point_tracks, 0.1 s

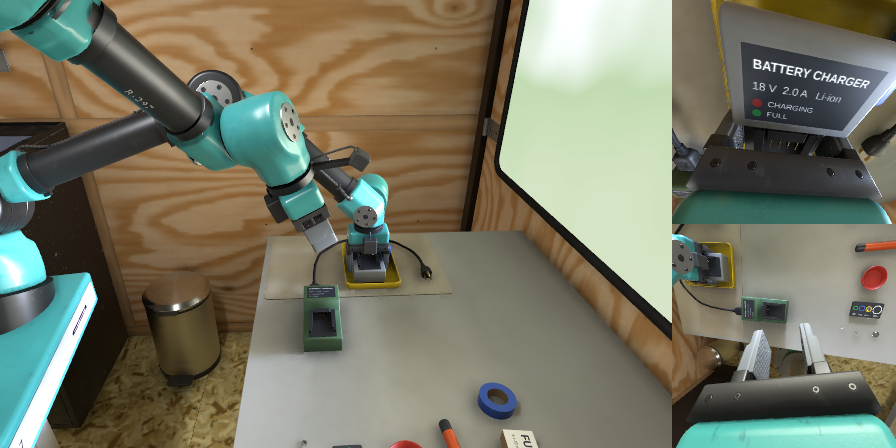R -27 12 667, 35 71 61, 31 53 -79, 39. L 77 99 1073, 0 88 48, 100 -2 5, 75. Camera 611, 0 -88 -47
0: (285.7, 169.9, 0.593)
1: (313.0, 220.5, 0.690)
2: (323.3, 241.1, 0.644)
10: (367.6, 220.3, 1.015)
11: (384.5, 262.0, 1.075)
12: (346.8, 263.1, 1.070)

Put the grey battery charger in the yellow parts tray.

0: (285.6, 169.8, 0.593)
1: (312.9, 220.5, 0.690)
2: (323.2, 241.1, 0.644)
10: (367.6, 220.1, 1.015)
11: (382.6, 261.9, 1.075)
12: (348.8, 262.9, 1.070)
